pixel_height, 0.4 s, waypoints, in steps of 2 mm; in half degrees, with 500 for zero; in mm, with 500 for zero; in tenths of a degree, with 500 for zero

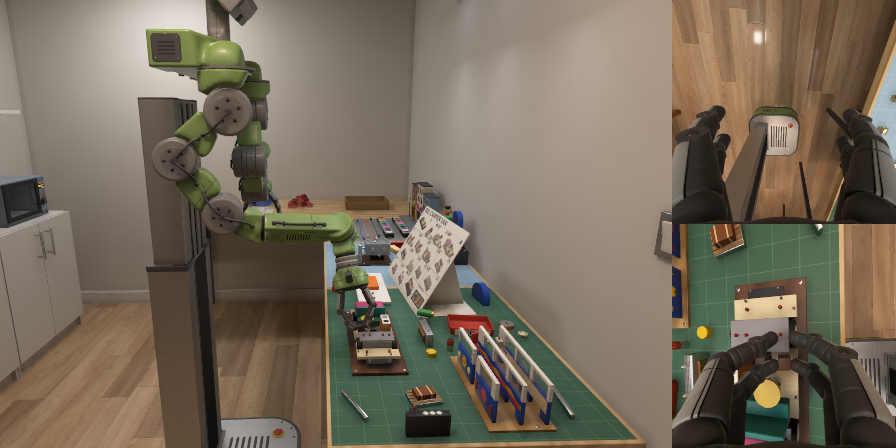R 62 529 1069, 20 91 -37, -98 20 -3, 11, tips 18 -14 146, 18 13 146, -18 14 147, -18 -14 147. L -313 402 1851, 0 100 -1, 100 0 7, 126, tips 18 74 147, 18 -74 147, -18 -74 147, -18 74 147. Base. Camera 1407, 0 24 97, 100 0 0

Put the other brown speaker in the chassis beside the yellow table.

R359325436500500500501t500500500i500500500m500491497r500509497 L261211503 B500500500
